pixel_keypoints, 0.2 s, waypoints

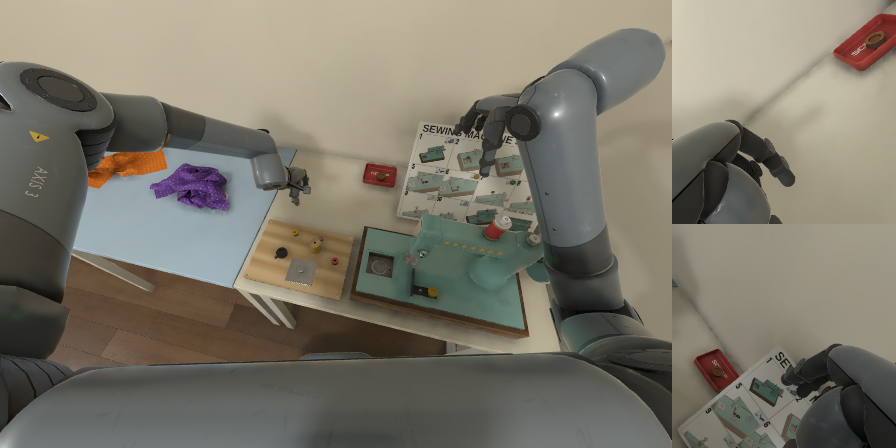R 275 -152 493, 5 51 86, -8 -86 51, 96, tips 17 -13 122, 29 106 123, 6 107 125, -18 107 121. L -117 -95 792, 0 55 84, -22 82 -53, 26, tips 16 -17 124, 26 -75 125, 6 -44 75, -13 -40 66. Base. Camera 695, 0 -54 -84

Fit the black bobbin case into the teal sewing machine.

R668298498t500500500i500500500 L457414496460465493465446500t500500500i500499500m500500500r500500500 B500500500
